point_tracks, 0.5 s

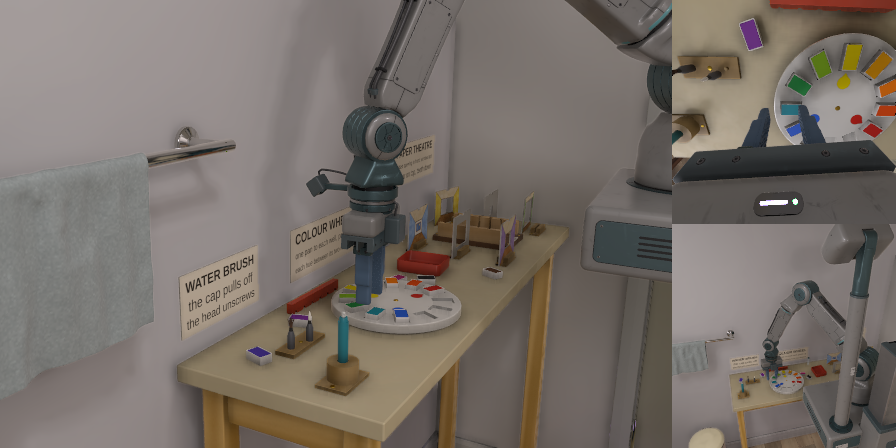R 48 95 1026, -2 97 25, 39 -22 89, 37. Base. Camera 402, 1 -97 -25
0: (371.2, 207.4, 0.996)
1: (361.4, 295.5, 1.000)
2: (375.3, 283.3, 1.051)
base: (0.000, 0.000, 0.000)

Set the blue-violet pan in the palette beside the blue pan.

0: (333.6, 193.4, 0.949)
1: (330.9, 287.4, 0.948)
2: (333.0, 272.5, 1.009)
